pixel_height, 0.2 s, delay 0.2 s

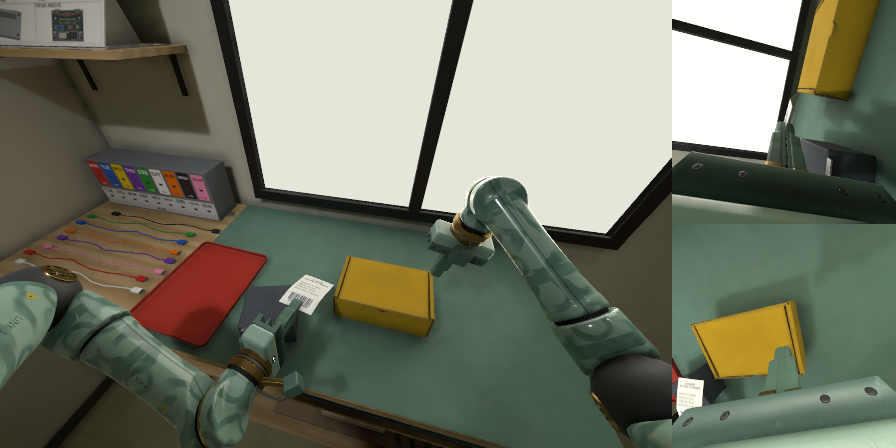R 228 434 385, -18 98 12, 95 21 -25, 0. L -82 449 301, 42 8 91, -4 100 -7, 0. Base. Head 14 38. Camera 581, 0 62 79, 100 0 0

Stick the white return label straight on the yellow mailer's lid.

R436269147 L320281141498547502501 B500500500
